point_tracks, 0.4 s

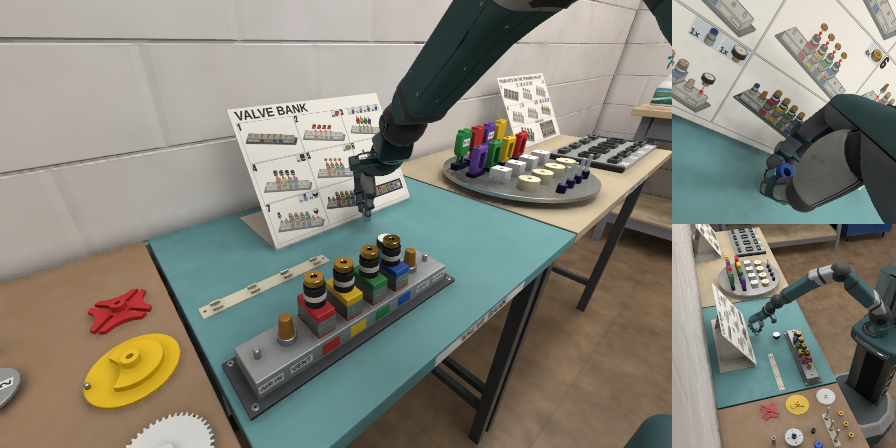R 66 -36 714, 2 88 48, -31 -45 84, 9, tips 15 33 124, 21 56 126, 4 59 126. Base. Camera 360, -2 -88 -47
0: (365.9, 155.2, 0.657)
1: (366.8, 209.8, 0.702)
2: (361.9, 204.5, 0.727)
3: (0.015, 0.033, 0.124)
4: (0.021, 0.056, 0.126)
5: (0.004, 0.059, 0.126)
base: (0.000, 0.000, 0.000)

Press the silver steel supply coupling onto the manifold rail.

0: (344.2, 144.9, 0.595)
1: (346.4, 204.5, 0.644)
2: (342.4, 200.8, 0.660)
3: (0.017, 0.050, 0.119)
4: (0.021, 0.045, 0.122)
5: (0.005, 0.053, 0.123)
